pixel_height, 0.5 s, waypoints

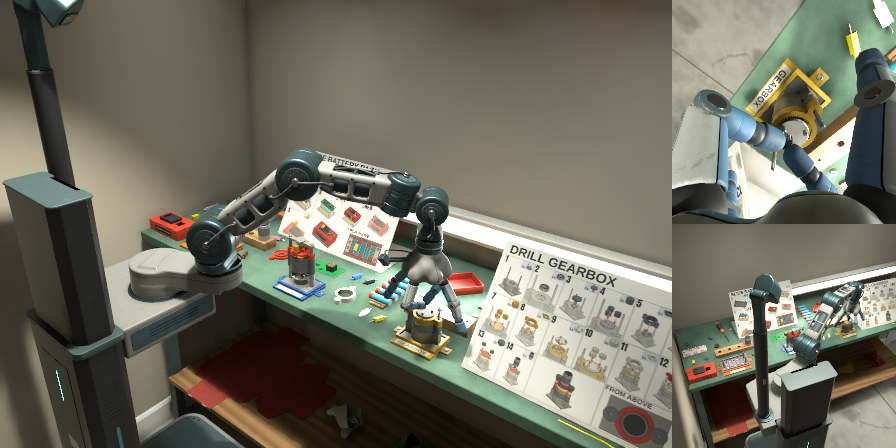R 211 697 1061, 0 100 0, 68 0 73, 5, tips 0 -12 127, 102 0 154, 0 12 127, -103 0 154. Base. Camera 791, 1 41 91, 100 -1 0

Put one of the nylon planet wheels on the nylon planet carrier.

R422312089500500500495t500501498i500500500m500497497r500500500 B500500500
